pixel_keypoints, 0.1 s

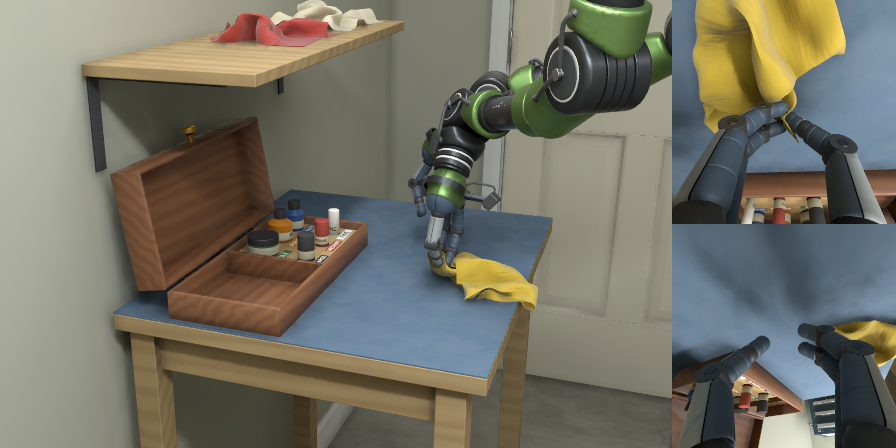R 179 -24 1554, -18 98 9, 77 20 -61, 31, tips 0 -25 146, 12 23 146, -12 23 146. L 172 55 1396, -5 93 36, -49 29 -82, 0, tips 0 7 143, 12 -4 146, -12 -3 144. Base. Camera 559, 0 -94 -33

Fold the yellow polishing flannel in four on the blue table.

R608383500583475501608483499t500500500i500500500m500500500 L611443499600548499605542499t500476486i500521488m500517491
